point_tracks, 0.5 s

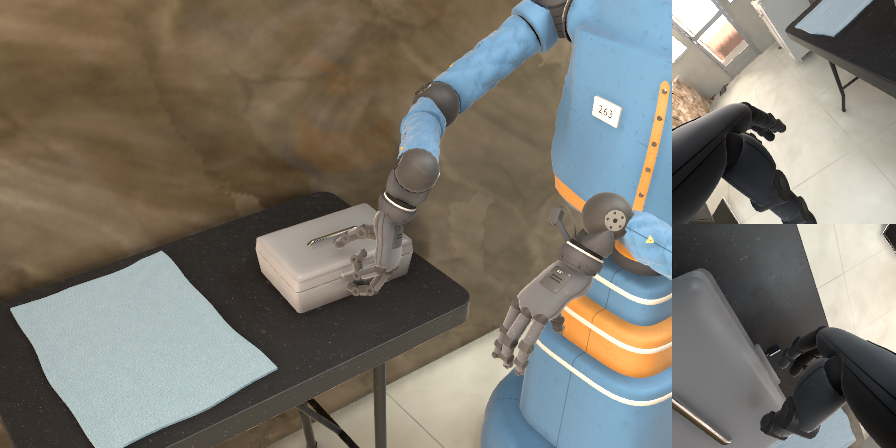R 24 69 1405, -79 31 53, 34 94 -6, 60, tips 17 8 124, 27 85 125, 6 86 125, -13 41 66. L 300 178 1225, 1 84 54, 82 -31 47, 96, tips 17 13 122, 29 -106 123, 6 -107 125, -18 -107 121. Camera 895, -1 -84 -54
0: (405.2, 241.8, 1.341)
1: (340.7, 240.9, 1.407)
2: (356.1, 283.9, 1.402)
3: (0.017, 0.008, 0.124)
4: (0.027, 0.085, 0.125)
5: (0.006, 0.086, 0.125)
6: (-0.013, 0.041, 0.066)
10: (540.5, 275.8, 1.160)
11: (556.8, 324.9, 1.252)
12: (503.4, 353.7, 1.197)
13: (0.017, 0.013, 0.122)
14: (0.029, -0.106, 0.123)
15: (0.006, -0.107, 0.125)
16: (-0.018, -0.107, 0.121)

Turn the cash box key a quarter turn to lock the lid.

0: (413.2, 238.9, 1.325)
1: (348.0, 249.7, 1.382)
2: (364.4, 279.0, 1.388)
3: (0.017, 0.019, 0.123)
4: (0.026, 0.077, 0.124)
5: (0.006, 0.078, 0.124)
6: (-0.013, 0.041, 0.065)
10: (540.5, 275.6, 1.160)
11: (556.7, 324.9, 1.252)
12: (503.3, 353.6, 1.197)
